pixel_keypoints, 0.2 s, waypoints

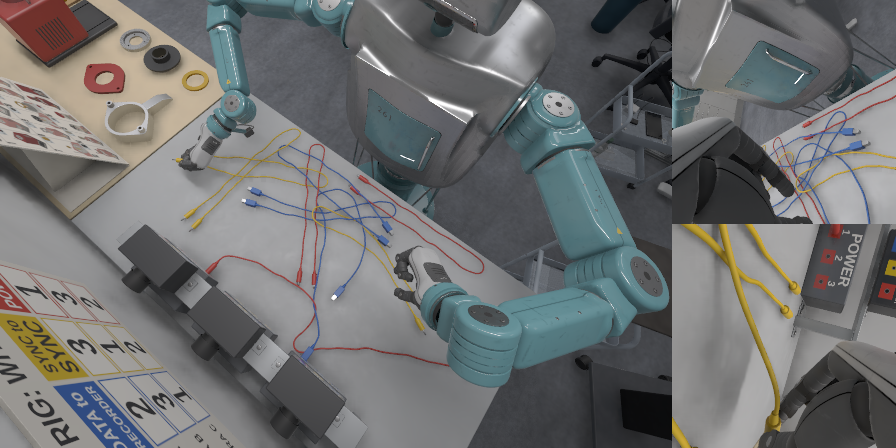R -414 -173 867, -85 7 52, -14 92 -37, 1, tips 15 36 124, 16 58 126, 7 45 63. L 113 100 564, -34 33 88, -5 93 -37, 12, tips 15 -28 124, 15 -66 126, 6 -43 74. Base. Camera 809, 4 -37 -93

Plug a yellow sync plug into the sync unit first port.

R386395479356410474356416477t502516494i502483494m500500500 L605561500562598498562567502t500500500i500500500m500499500
